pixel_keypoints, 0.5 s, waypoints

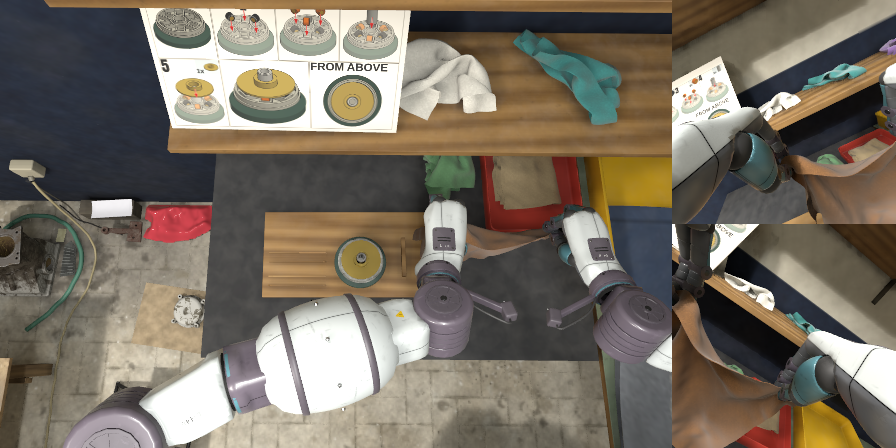R 417 14 911, 2 -10 100, 0 -100 -10, 0, tips 19 54 154, 31 64 155, 6 64 154. L 197 -1 877, 14 -8 99, 2 100 8, 0, tips 21 -49 151, 29 -67 154, 6 -64 153. Base. Camera 1209, 0 -26 -97

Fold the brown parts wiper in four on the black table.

R776525456745530461744513463t504524491i498483493m500493497 L633522483626526484626510486t502484494i500511496m500503498 B500500500
